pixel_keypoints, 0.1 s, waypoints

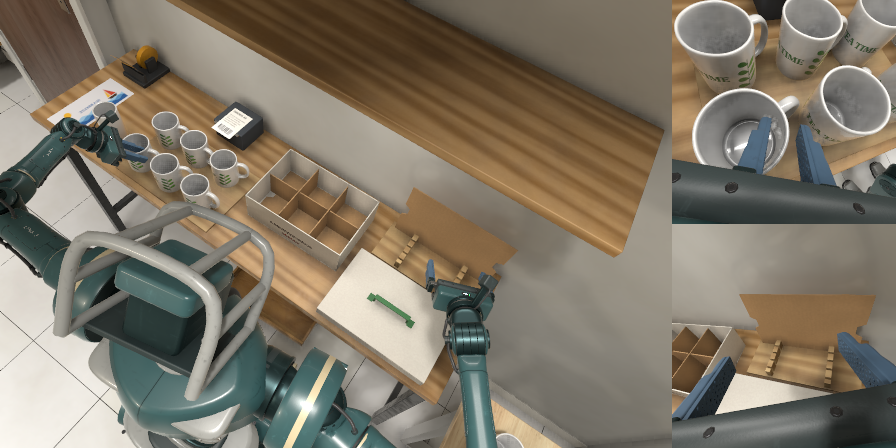R 271 109 962, 13 -50 86, 97 24 -1, 110. L -585 -208 1281, 53 14 84, 44 80 -41, 28. Base. Camera 1149, 11 -50 -86

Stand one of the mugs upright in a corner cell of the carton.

R625623499591560500646582499 L268378502308399507306391498 B500499500
